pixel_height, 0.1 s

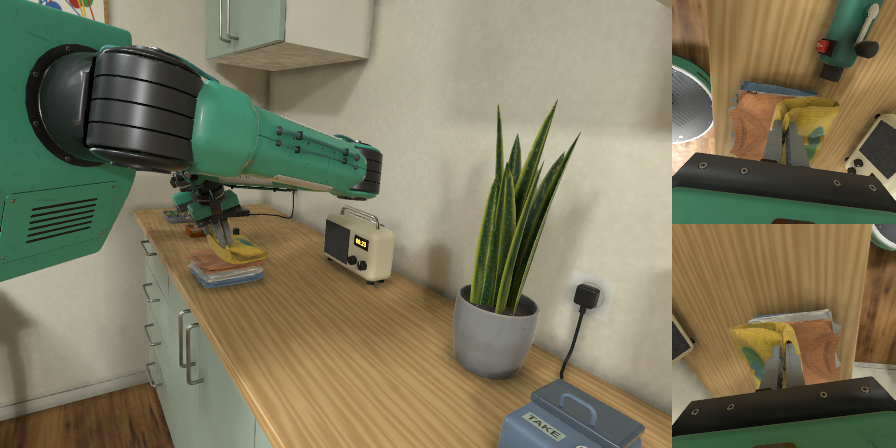R -256 314 969, 20 93 30, -79 33 -51, 6. L -328 316 1068, 35 93 7, 76 -33 56, 6. Camera 436, 2 25 97, 100 -8 0

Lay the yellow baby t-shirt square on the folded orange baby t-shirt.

R220246108503500495499 L204233107503500495498
